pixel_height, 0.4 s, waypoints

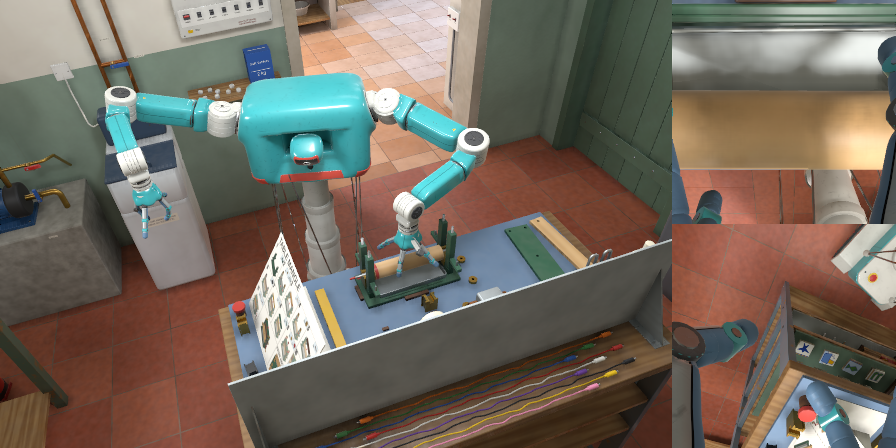R -648 1010 1187, 0 100 1, 100 0 -6, 46, tips 0 -29 123, 96 0 109, 0 30 123, -96 0 109. L 130 1180 1111, 0 100 0, -46 0 -89, 126, tips 0 73 123, 93 0 111, 0 -73 123, -96 0 108. Base. Camera 1292, -6 67 74, 100 8 0

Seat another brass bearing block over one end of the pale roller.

R156216283500500500501i501500500m500500499r499500500 L409241197500491500482t500487500i503500497m500513500r500500500 B500500500
